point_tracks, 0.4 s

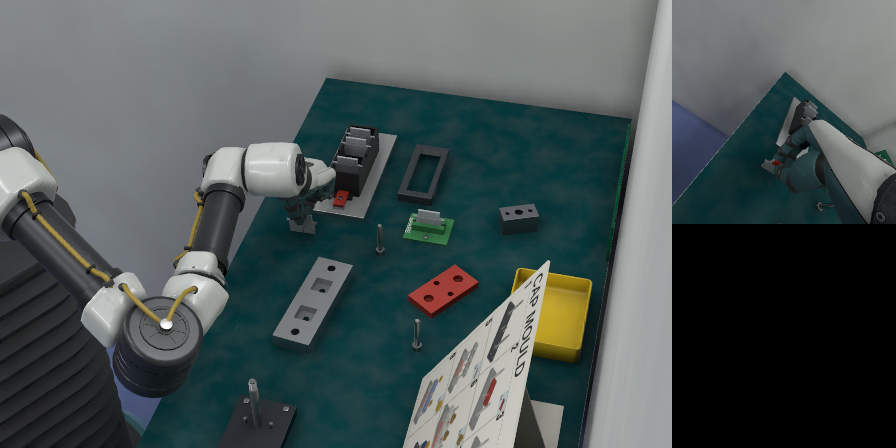R -55 -16 1733, 6 69 72, 28 -71 65, 0, tips 15 39 124, 24 53 125, 6 53 125, -10 43 56, -22 42 51. Base. Camera 1200, -4 -74 -67
0: (293.0, 155.9, 1.646)
1: (297.8, 217.1, 1.727)
2: (301.7, 208.0, 1.740)
3: (0.015, 0.039, 0.124)
4: (0.024, 0.053, 0.125)
5: (0.006, 0.053, 0.125)
6: (-0.010, 0.043, 0.056)
7: (-0.022, 0.042, 0.051)
base: (0.000, 0.000, 0.000)

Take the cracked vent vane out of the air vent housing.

0: (294.1, 161.4, 1.655)
1: (297.8, 221.8, 1.736)
2: (301.7, 212.7, 1.749)
3: (0.017, 0.050, 0.120)
4: (0.022, 0.046, 0.122)
5: (0.005, 0.047, 0.122)
6: (-0.010, 0.044, 0.055)
7: (-0.021, 0.042, 0.051)
